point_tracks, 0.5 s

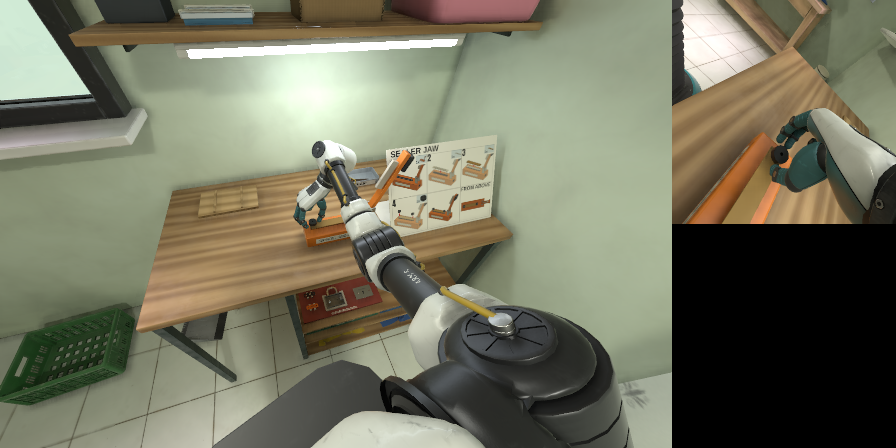R -77 -9 781, -2 68 73, -89 31 -32, 32, tips 15 24 124, 24 71 125, 6 70 125, -10 40 66, -21 39 60. Base. Head -34 45. Camera 1449, 2 -68 -73
0: (309.4, 191.6, 0.693)
1: (318.7, 217.8, 0.789)
2: (304.0, 222.7, 0.773)
3: (0.015, 0.024, 0.124)
4: (0.024, 0.071, 0.125)
5: (0.006, 0.070, 0.125)
6: (-0.010, 0.040, 0.066)
7: (-0.021, 0.039, 0.060)
base: (0.000, 0.000, 0.000)
head: (-0.595, 0.787)

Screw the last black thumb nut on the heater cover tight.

0: (309.4, 191.4, 0.692)
1: (318.2, 216.8, 0.790)
2: (304.6, 223.4, 0.769)
3: (0.015, 0.023, 0.124)
4: (0.024, 0.070, 0.125)
7: (-0.021, 0.039, 0.059)
head: (-0.592, 0.788)
